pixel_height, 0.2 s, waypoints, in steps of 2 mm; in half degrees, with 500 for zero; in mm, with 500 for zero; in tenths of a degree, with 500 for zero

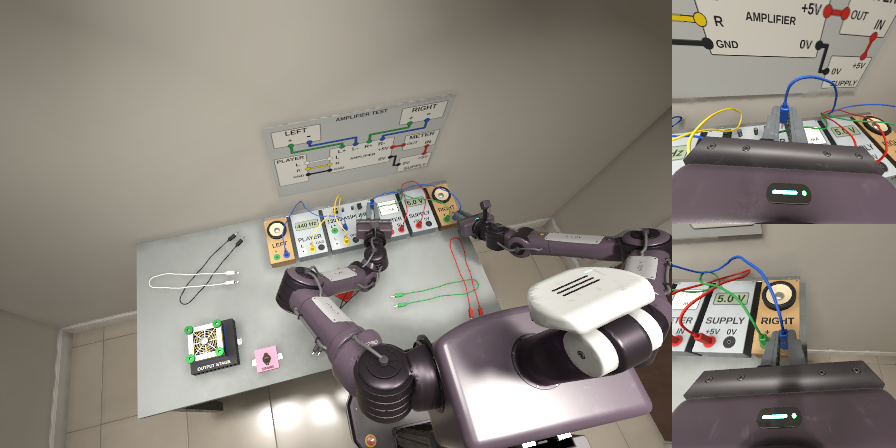R 443 1182 636, -26 64 72, 94 0 34, 11. L 124 1105 623, -1 22 98, 100 0 1, 11. Base. Camera 2067, 0 89 45, 100 0 0

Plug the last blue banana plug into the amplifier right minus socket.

R458214440500500500489 L371206481500500500489 B500500500
